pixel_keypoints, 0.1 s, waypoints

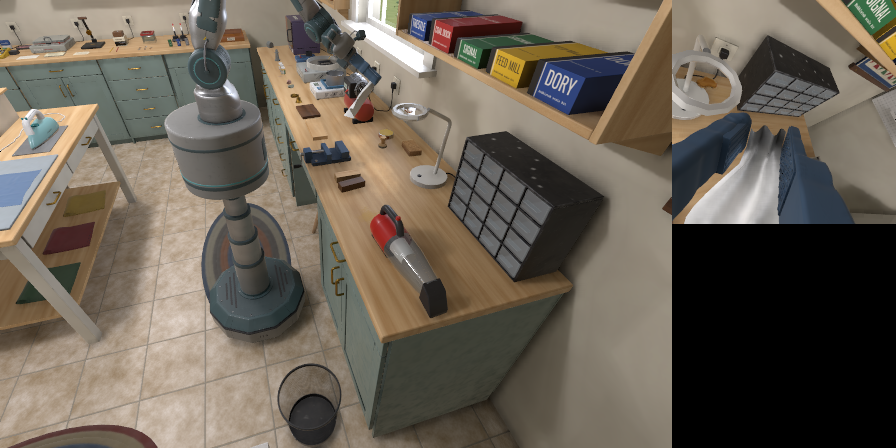R 130 -474 1099, 74 67 4, -18 26 -95, 33. Camera 1708, 0 -75 -66

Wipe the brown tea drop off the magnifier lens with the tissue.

R512241493540278488539276496
